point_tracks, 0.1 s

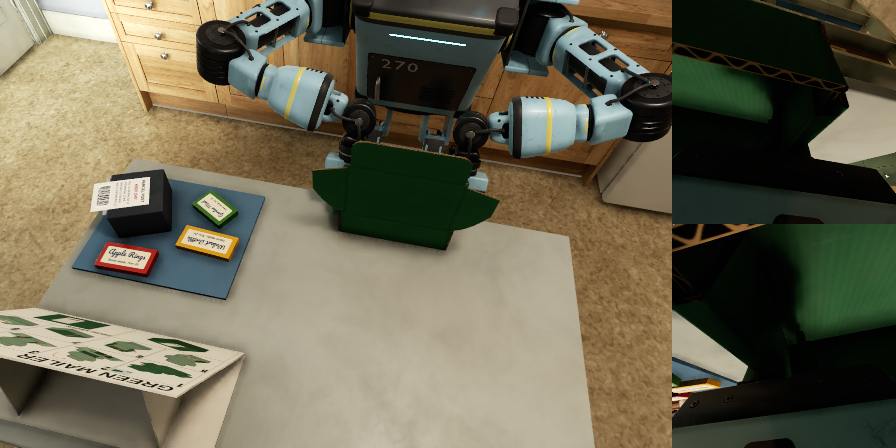R 21 -30 1009, -13 90 42, 98 18 -8, 34. L 246 -1 998, -13 90 42, 98 18 -9, 9. Base. Camera 1714, 3 -59 -81
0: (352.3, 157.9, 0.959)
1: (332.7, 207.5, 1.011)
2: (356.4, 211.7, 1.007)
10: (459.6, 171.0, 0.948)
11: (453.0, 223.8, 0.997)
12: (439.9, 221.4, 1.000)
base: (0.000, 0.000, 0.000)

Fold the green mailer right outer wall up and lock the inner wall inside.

0: (350.2, 163.0, 0.942)
1: (337.7, 214.6, 0.992)
2: (347.1, 216.3, 0.991)
10: (459.4, 176.3, 0.930)
11: (450.6, 229.5, 0.979)
12: (441.4, 227.8, 0.980)
